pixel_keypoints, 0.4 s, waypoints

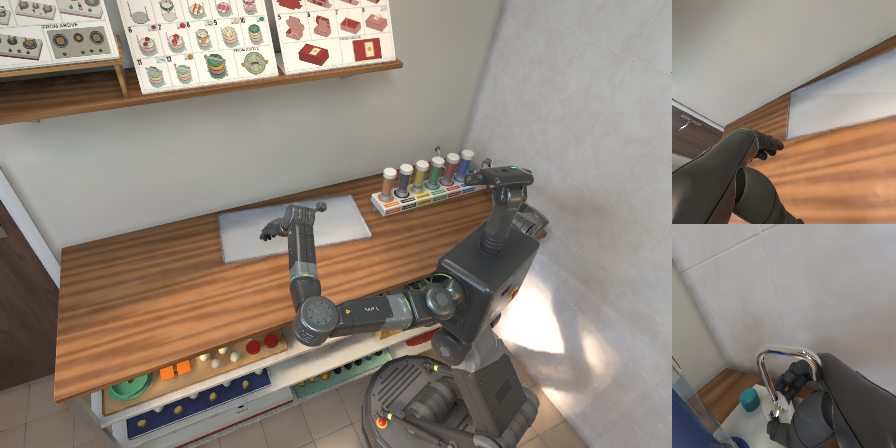R 721 -244 2053, -41 -1 91, 83 -42 37, 30, tips 15 23 124, 24 68 125, 5 67 125, -10 43 56, -22 42 51. L -171 67 1328, -4 74 67, 69 51 -52, 96, tips 15 12 123, 21 -106 124, 4 -106 125, -13 -107 122, -28 -104 102. Base. Camera 2064, 4 -74 -68

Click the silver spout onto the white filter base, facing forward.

R659426504638432505643427503t505538485i497481493m500484493r500499500l501499500 L445488499458544499436515499 B500500500
